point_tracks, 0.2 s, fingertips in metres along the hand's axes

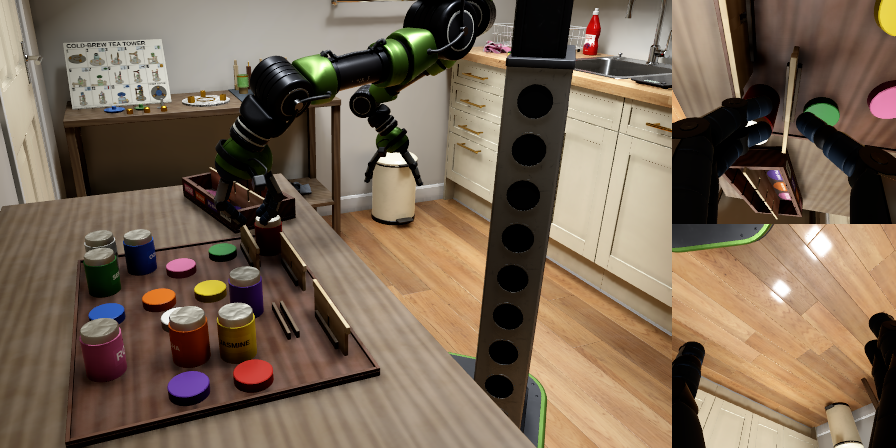R 162 -129 1675, 8 85 52, -93 -12 34, 126, tips 0 -75 146, 12 74 147, -12 74 147. L -144 -14 1015, 2 77 63, -94 23 -25, 19, tips 0 19 145, 12 -18 146, -12 -17 146. Base. Camera 1308, 0 -92 -39
0: (391.2, 138.0, 1.613)
1: (417.8, 179.9, 1.650)
2: (367.8, 175.0, 1.700)
3 thumb: (0.000, -0.075, 0.146)
4 index: (0.012, 0.074, 0.147)
5 middle: (-0.012, 0.074, 0.147)
10: (242.5, 155.2, 0.939)
11: (239.6, 217.2, 1.010)
12: (261.8, 212.1, 1.020)
13 thumb: (0.000, 0.019, 0.145)
14 index: (0.012, -0.018, 0.146)
15 middle: (-0.012, -0.017, 0.146)
base: (0.000, 0.000, 0.000)

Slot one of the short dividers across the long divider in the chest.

0: (391.3, 138.0, 1.613)
1: (417.8, 179.9, 1.651)
2: (367.8, 175.0, 1.700)
10: (242.5, 155.1, 0.939)
11: (239.6, 217.2, 1.010)
12: (261.9, 212.1, 1.020)
